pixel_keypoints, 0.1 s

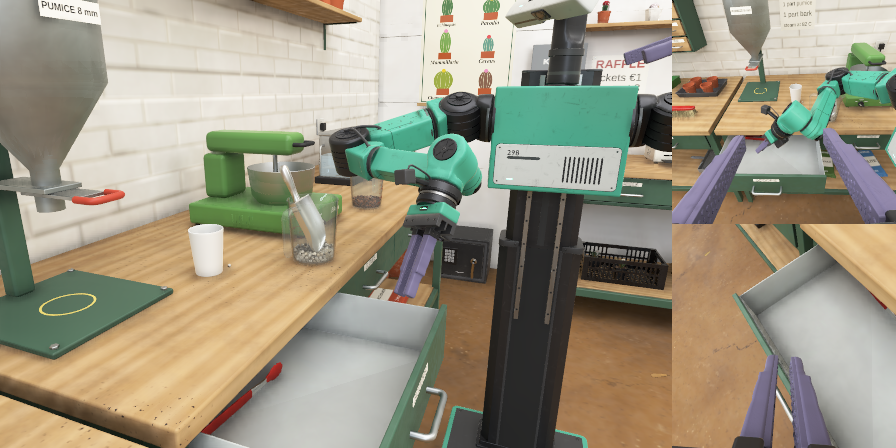R 108 99 715, -37 90 -23, -50 2 86, 12. L 413 -227 626, -89 26 38, 30 -29 91, 80. Camera 1246, 0 -96 -28

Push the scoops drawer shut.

R614489480602596464585594461 L887190500794249500816245500
